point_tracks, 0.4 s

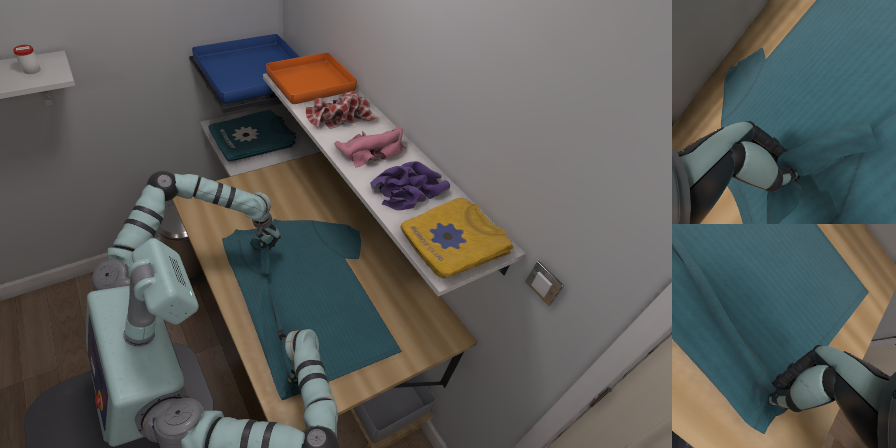R -121 447 1358, -56 73 40, 71 16 69, 0, tips 13 31 106, 19 43 106, 2 42 106. L -249 85 1658, -44 74 51, -79 -4 -62, 0, tips 13 -32 104, 17 -44 105, 4 -44 104. Base. Camera 1330, 7 -69 -72
0: (315.3, 352.7, 1.310)
1: (290.0, 378.8, 1.351)
2: (295.4, 378.3, 1.365)
3: (0.013, 0.031, 0.106)
4: (0.019, 0.043, 0.106)
5: (0.002, 0.042, 0.106)
10: (276.9, 221.8, 1.597)
11: (261.5, 247.3, 1.651)
12: (266.5, 247.3, 1.664)
13: (0.013, -0.032, 0.104)
14: (0.017, -0.044, 0.105)
15: (0.004, -0.044, 0.104)
base: (0.000, 0.000, 0.000)

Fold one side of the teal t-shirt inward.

0: (316.3, 354.2, 1.317)
1: (290.5, 379.9, 1.357)
2: (295.8, 379.6, 1.371)
3: (0.017, 0.065, 0.089)
4: (0.015, 0.023, 0.095)
5: (0.004, 0.032, 0.100)
10: (279.2, 227.3, 1.620)
11: (263.8, 252.1, 1.674)
12: (268.7, 252.2, 1.687)
13: (0.016, -0.060, 0.090)
14: (0.016, -0.024, 0.095)
15: (0.004, -0.036, 0.100)
